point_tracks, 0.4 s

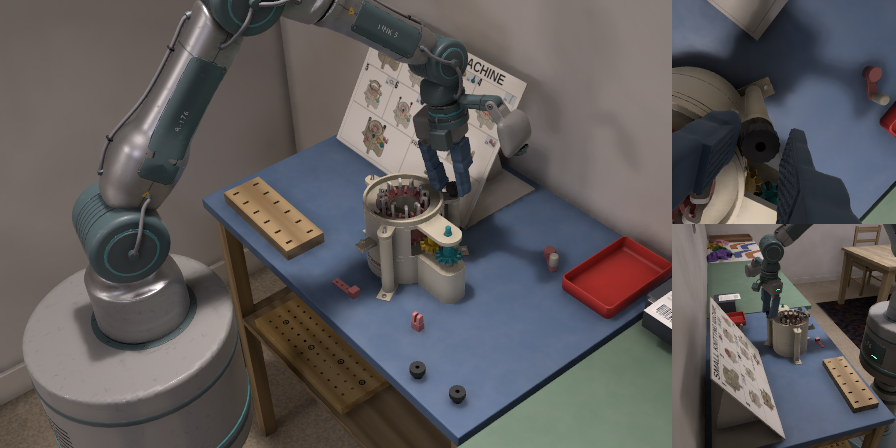R 221 -66 1629, 23 81 54, 81 15 -57, 32. Base. Camera 1160, -8 -77 -63
0: (449.2, 126.2, 1.565)
1: (447.4, 183.5, 1.644)
2: (473.5, 187.3, 1.614)
base: (0.000, 0.000, 0.000)

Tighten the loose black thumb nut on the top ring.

0: (449.2, 127.7, 1.560)
1: (447.1, 185.9, 1.638)
2: (474.6, 175.7, 1.639)
